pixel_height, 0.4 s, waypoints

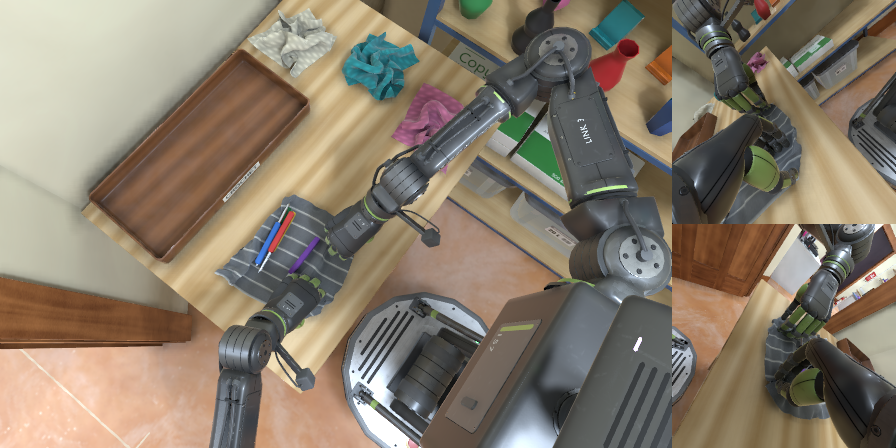R 33 907 187, -8 100 3, -77 -4 -64, 0, tips 14 43 123, 21 54 125, 4 52 125, -13 49 122, -28 50 110. L -50 917 69, 2 100 2, -62 3 -79, 33, tips 15 -23 124, 21 -71 125, 4 -72 125, -13 -68 122, -28 -70 110. Base. Camera 933, 1 97 25, 100 -1 0

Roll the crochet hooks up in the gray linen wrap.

R347246027t501502499i500496499m500500500r500500500l500500500 L307305013501501500477t501485496i500509498m500505499r500503500l500503500 B500500500
